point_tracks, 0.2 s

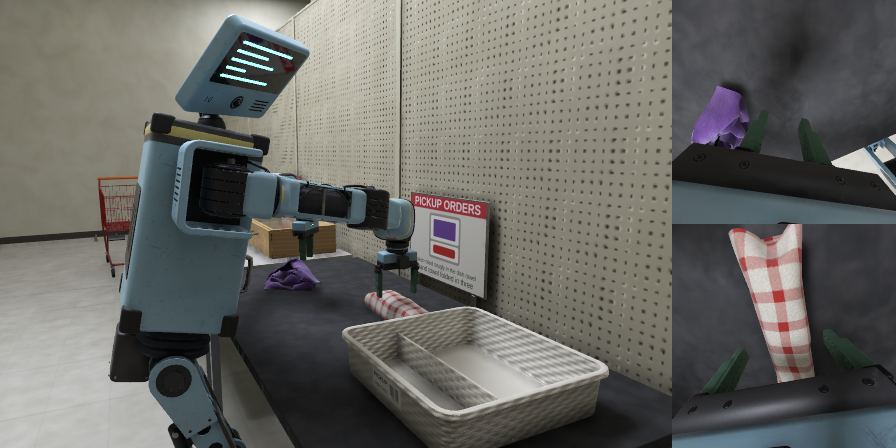R 182 200 1428, 1 99 15, 93 -7 37, 105. L -101 106 1626, 1 99 15, -38 14 -92, 42. Base. Camera 1319, -1 -99 -16
0: (396.2, 250.7, 1.410)
1: (377.1, 292.3, 1.405)
2: (413.8, 287.5, 1.451)
10: (304.8, 219.4, 1.608)
11: (301.5, 256.1, 1.598)
12: (309.4, 252.4, 1.655)
base: (0.000, 0.000, 0.000)

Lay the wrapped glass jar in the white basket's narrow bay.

0: (396.8, 259.2, 1.414)
1: (377.7, 300.8, 1.410)
2: (414.4, 295.8, 1.455)
10: (304.8, 219.5, 1.609)
11: (301.5, 256.2, 1.598)
12: (309.4, 252.5, 1.655)
